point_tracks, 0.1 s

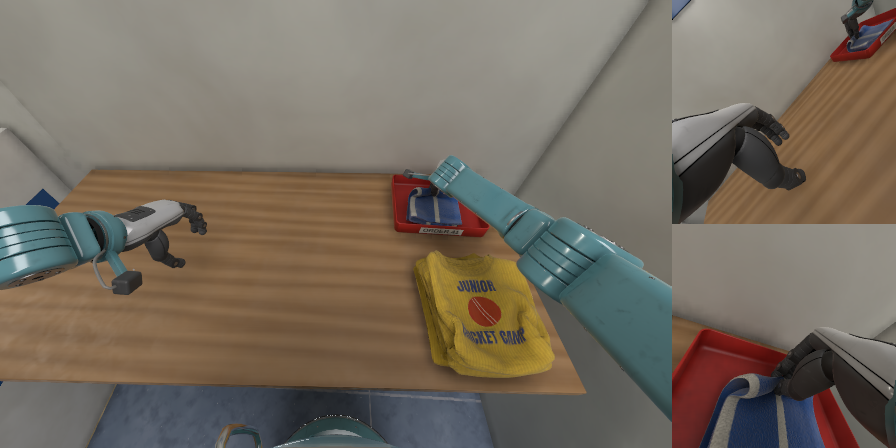R 285 -106 789, 0 42 91, 52 -77 36, 0, tips 6 34 124, 21 46 124, 3 52 128. L -266 37 489, 5 51 86, -26 84 -48, 52, tips 15 -13 124, 21 -80 126, 4 -81 125. Base. Head 0 50. Camera 580, 0 -64 -77
0: (448.2, 160.9, 0.681)
1: (431.3, 189.4, 0.786)
2: (434.0, 184.4, 0.793)
3: (0.006, 0.034, 0.124)
4: (0.021, 0.046, 0.124)
5: (0.003, 0.052, 0.128)
10: (144.6, 206.4, 0.386)
11: (177.2, 261.7, 0.471)
12: (197.8, 226.8, 0.506)
13: (0.015, -0.013, 0.124)
14: (0.021, -0.080, 0.126)
15: (0.004, -0.081, 0.125)
base: (0.000, 0.000, 0.000)
head: (0.000, 0.873)

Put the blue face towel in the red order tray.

0: (447.8, 160.5, 0.687)
1: (430.7, 188.2, 0.793)
2: (433.4, 183.2, 0.800)
3: (0.020, 0.074, 0.106)
4: (0.018, 0.026, 0.112)
5: (0.005, 0.034, 0.118)
10: (144.6, 206.4, 0.386)
11: (177.2, 261.7, 0.471)
12: (197.9, 226.7, 0.506)
13: (0.015, -0.013, 0.125)
